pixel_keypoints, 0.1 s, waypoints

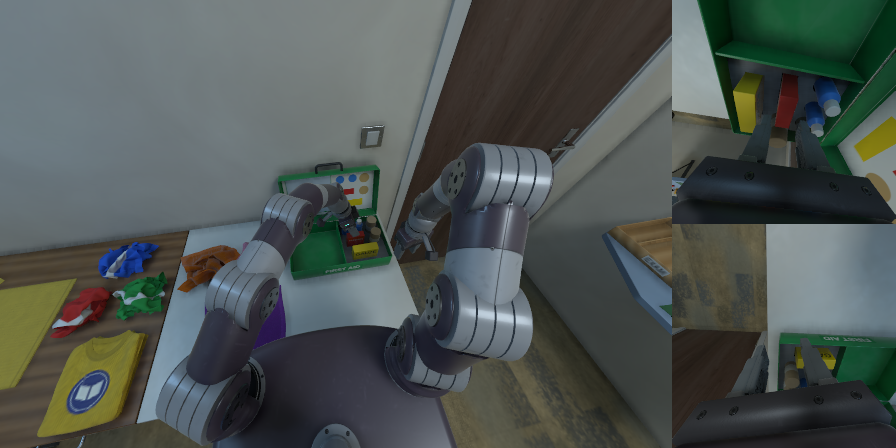R 225 89 733, -1 58 82, -91 32 -25, 45. L 70 20 879, 37 51 77, -18 -78 60, 36. Base. Head -9 52. Camera 840, 0 -62 -78

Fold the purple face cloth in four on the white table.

R574511505571535507556548500 L501480471511498475514515473 B500500500
